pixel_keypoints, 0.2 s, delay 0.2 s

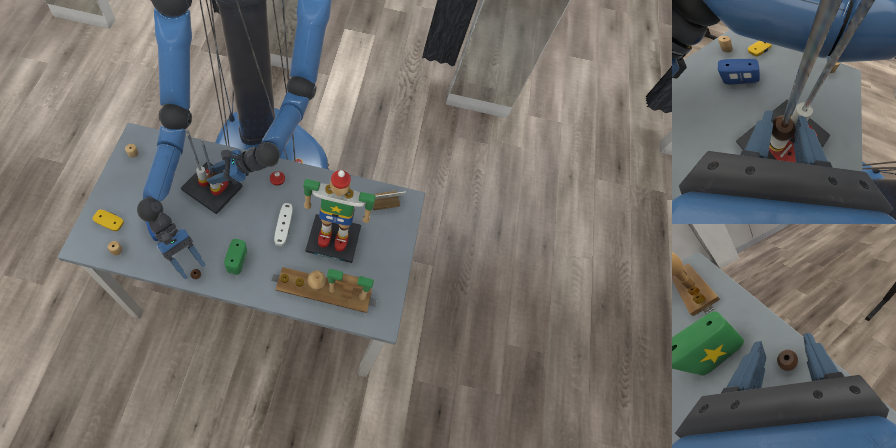R -448 140 1675, 51 82 25, -76 57 -33, 54. L -402 -159 1750, -86 24 45, -2 -89 45, 32. Base. Camera 1637, 5 -45 -89

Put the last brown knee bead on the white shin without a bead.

R337524515 L405410500378422496376430504 B500500500
